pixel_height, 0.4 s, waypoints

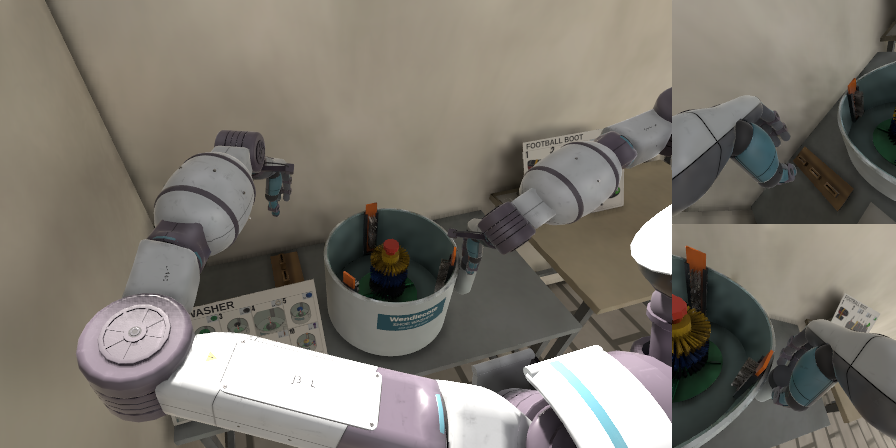R 336 748 675, -1 100 0, 25 1 97, 38, tips 22 27 153, 34 85 154, 9 86 154. L -169 619 775, -1 100 -1, -14 -1 -99, 43, tips 21 -27 153, 34 -90 155, 9 -90 154. Base. Camera 1021, -2 67 74, 100 3 0

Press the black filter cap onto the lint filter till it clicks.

R470258276500500500485t502517496i499491498m500493498 L278201402500500500501t500500500i500500499m500500500 B500500500
